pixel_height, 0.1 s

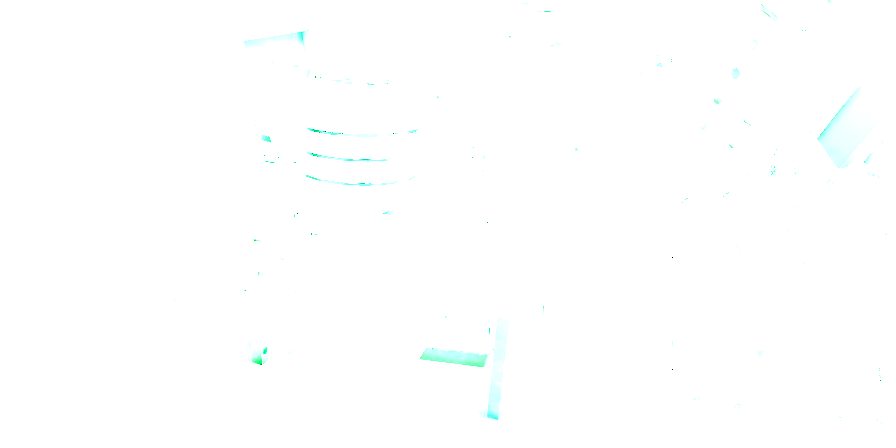R 317 224 1094, 0 100 0, 79 0 62, 128. L -59 379 740, 0 100 0, 95 0 31, 20. Base. Camera 403, 0 36 93, 100 -1 0

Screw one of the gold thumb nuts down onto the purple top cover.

L287289028500500500492 B500500500
